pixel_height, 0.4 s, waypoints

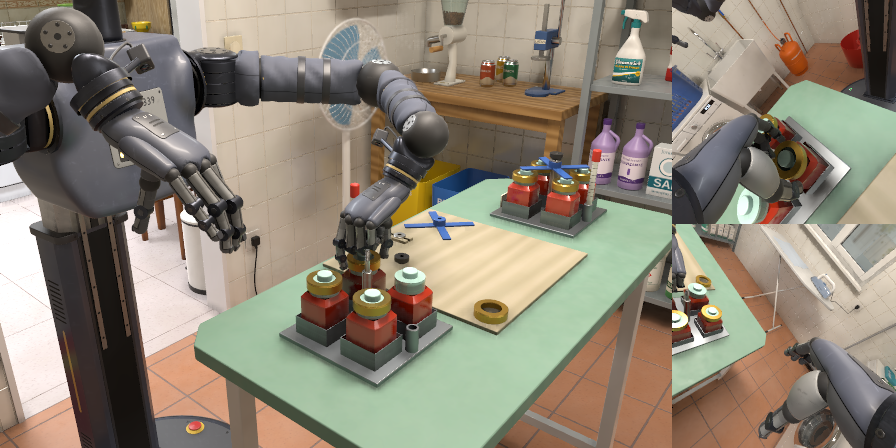R -166 270 625, 0 100 0, 96 0 -28, 96, tips 15 -12 123, 21 106 124, 4 106 125, -13 107 122, -28 104 102. L 41 450 918, 0 100 1, 86 0 51, 41, tips 15 -8 124, 16 -85 126, 6 -43 73, -10 -41 65, -22 -40 58. Base. Camera 557, 0 39 92, 100 1 0

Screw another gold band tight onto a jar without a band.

R186228287 L363255108499416499499t500500500i500500500m500500500r500501501l500500502 B500500500
